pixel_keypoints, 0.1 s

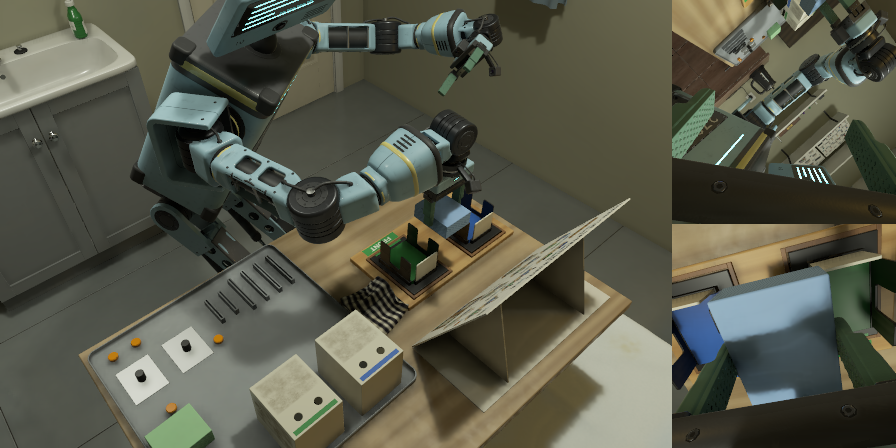R 233 -28 1273, 3 72 69, -77 45 -44, 75. L 304 -369 1483, -52 73 -44, 35 -29 -89, 110. Base. Camera 1029, -4 -72 -69

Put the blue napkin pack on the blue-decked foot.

R626395531633446528606471531 L637241500631262500604302500 B500500500
